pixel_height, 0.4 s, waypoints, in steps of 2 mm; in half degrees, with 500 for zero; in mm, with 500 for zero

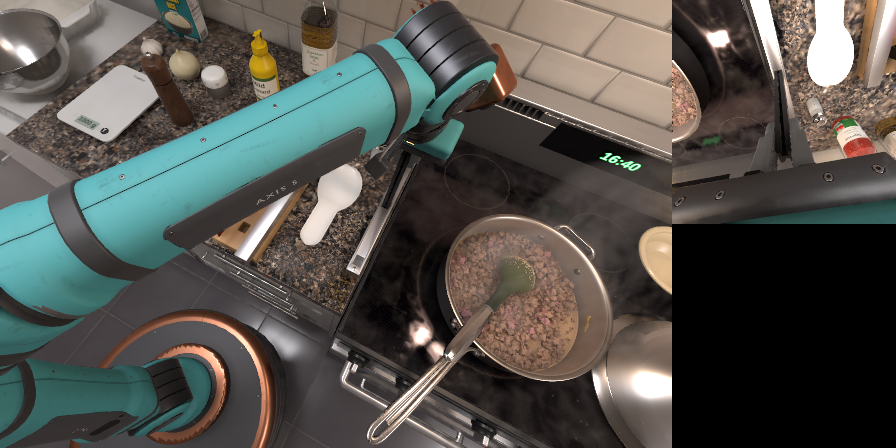R 140 409 321, 14 95 26, -89 0 46, 15. Camera 1512, 5 90 43, 100 -5 0

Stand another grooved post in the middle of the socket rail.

R403161546500500500485
